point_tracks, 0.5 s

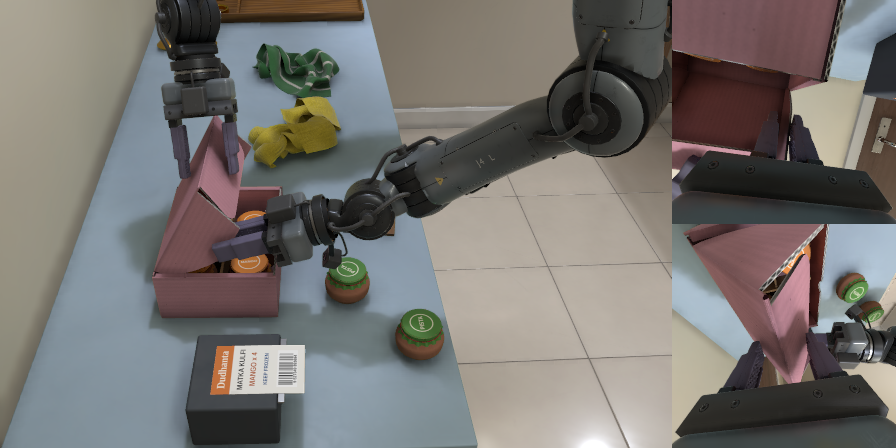R -183 -82 972, 9 97 21, 100 -8 -3, 60. L -155 28 940, -96 23 16, 2 63 -77, 20. Base. Camera 754, 1 -77 -63
0: (197.1, 81.7, 0.947)
1: (180.7, 168.7, 0.974)
2: (235.4, 163.9, 0.971)
10: (305.6, 223.2, 0.920)
11: (222.2, 252.7, 0.924)
12: (225.2, 234.0, 0.955)
base: (0.000, 0.000, 0.000)

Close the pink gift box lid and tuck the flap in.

0: (200.3, 82.7, 0.949)
1: (182.5, 169.1, 0.976)
2: (237.2, 165.2, 0.974)
10: (337.4, 217.6, 0.891)
11: (252.5, 249.0, 0.902)
12: (255.6, 229.9, 0.933)
